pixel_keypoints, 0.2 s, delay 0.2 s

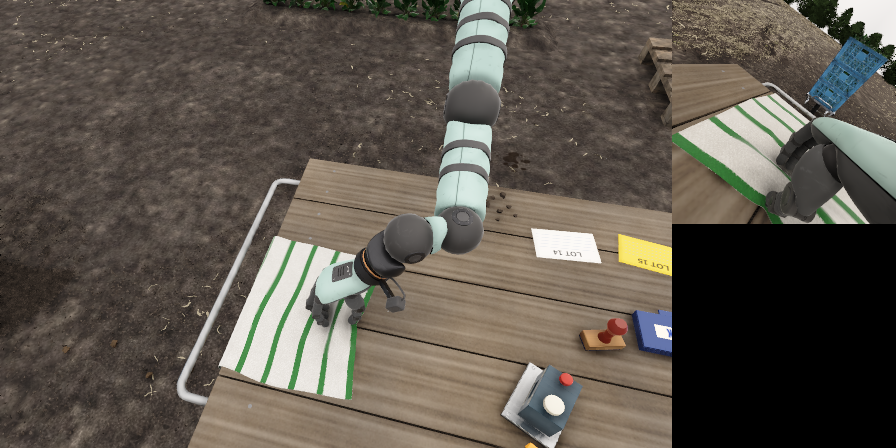R 2 177 769, 2 70 71, -100 -1 4, 35, tips 15 19 124, 22 68 125, 5 70 125, -13 69 122, -33 72 110. Camera 1606, -3 -62 -78

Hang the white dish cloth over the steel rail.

R495581508508640508486639507t500508500i499491500m500493501r500492500l502492500
